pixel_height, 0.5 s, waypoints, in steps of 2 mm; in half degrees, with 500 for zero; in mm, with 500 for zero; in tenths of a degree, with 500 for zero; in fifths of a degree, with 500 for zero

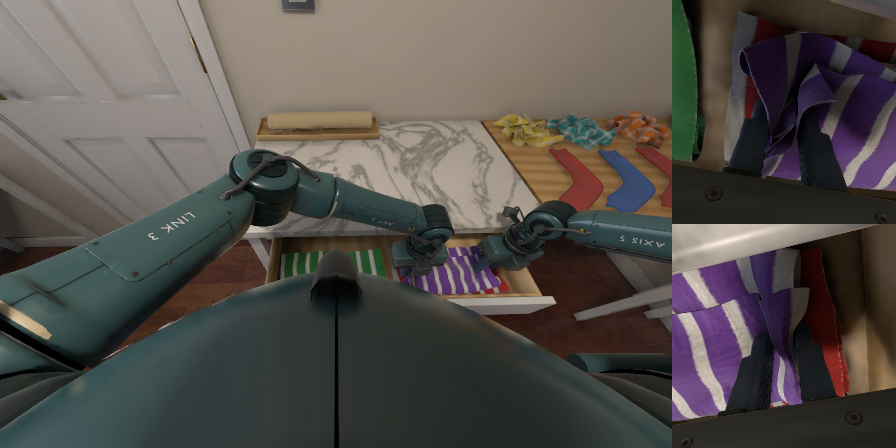R 387 545 249, -7 100 0, 100 7 3, 19. L 191 544 238, 7 100 0, 100 -7 4, 23. Base. Head 0 54. Camera 1300, 0 81 58, 100 0 0

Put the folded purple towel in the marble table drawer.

R484267377500500495516 L405271378500500505516
